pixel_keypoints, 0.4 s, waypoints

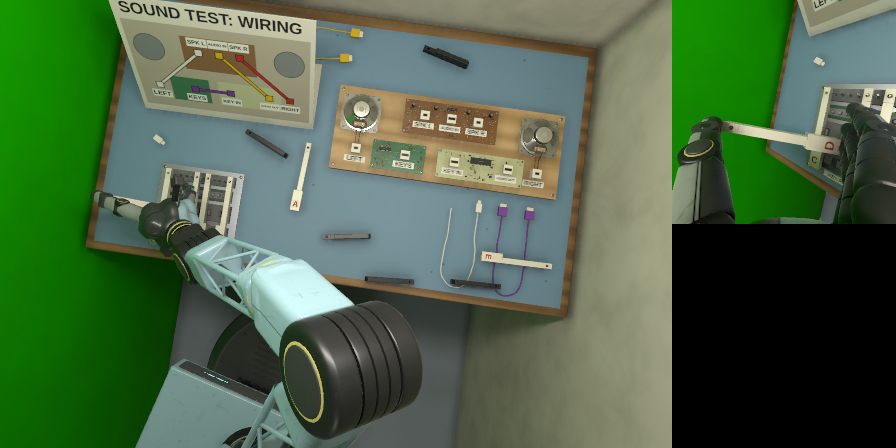R -412 -54 1066, -62 -40 67, 73 0 68, 152, tips 0 -96 175, 30 90 178, 0 91 178, -30 93 177. Base. Camera 1205, -1 -7 -100

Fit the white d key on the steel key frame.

R323503501270447511348476503t500503501i500500500m500500500r500495502 B500500500
